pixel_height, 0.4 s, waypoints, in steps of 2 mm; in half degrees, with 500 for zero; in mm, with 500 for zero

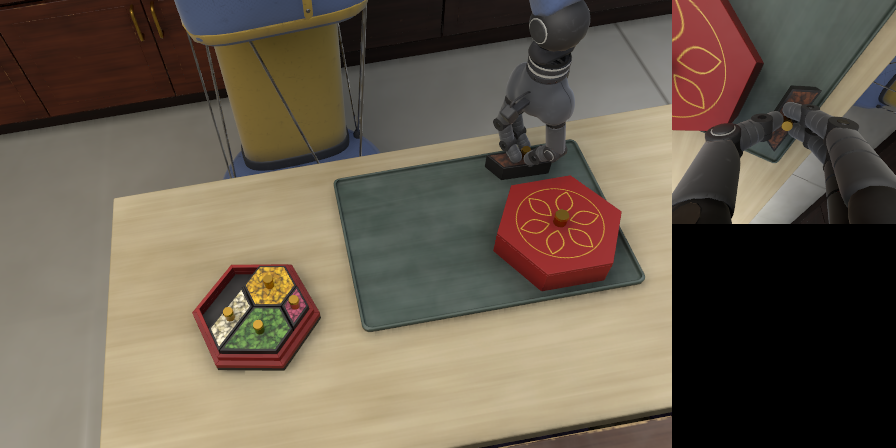R 259 834 726, 0 100 1, -60 -1 80, 2, tips 0 -12 176, 15 8 177, -15 17 178. Camera 1693, -6 81 58, 100 7 0

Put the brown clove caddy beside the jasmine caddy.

R524134452500515500498t500506498i500498499m500492498
